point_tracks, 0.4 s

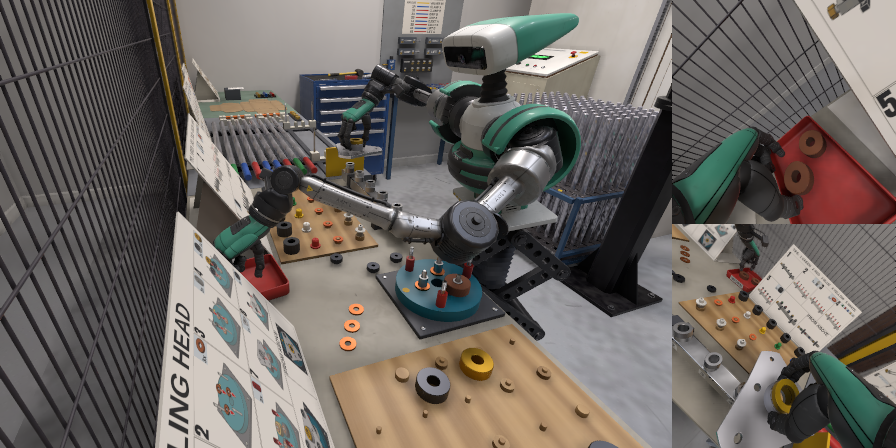R 63 -254 1136, -2 88 48, -86 23 -45, 39, tips 16 19 124, 23 73 125, 6 74 125, -10 43 55, -22 42 51. L -192 102 702, -2 88 48, 93 -16 33, 39, tips 15 -10 125, 15 -84 126, 6 -44 74, -10 -40 66, -21 -40 59. Base. Camera 480, 1 -88 -48
0: (356.3, 104.3, 1.079)
1: (362.3, 142.2, 1.149)
2: (346.8, 144.6, 1.122)
3: (0.016, 0.019, 0.124)
4: (0.023, 0.073, 0.125)
5: (0.006, 0.074, 0.125)
6: (-0.010, 0.043, 0.055)
7: (-0.022, 0.042, 0.051)
10: (230.6, 221.0, 0.645)
11: (253.0, 271.5, 0.712)
12: (222.3, 277.8, 0.692)
13: (0.015, -0.010, 0.125)
14: (0.015, -0.084, 0.126)
15: (0.006, -0.044, 0.074)
16: (-0.010, -0.040, 0.066)
17: (-0.021, -0.040, 0.059)
base: (0.000, 0.000, 0.000)

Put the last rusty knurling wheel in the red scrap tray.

0: (356.5, 103.9, 1.078)
1: (360.6, 142.1, 1.145)
2: (348.9, 143.8, 1.125)
3: (0.018, 0.053, 0.113)
4: (0.021, 0.055, 0.120)
5: (0.006, 0.057, 0.119)
6: (-0.010, 0.044, 0.055)
10: (258.5, 190.6, 0.615)
11: (279.5, 247.8, 0.678)
12: (247.3, 250.7, 0.667)
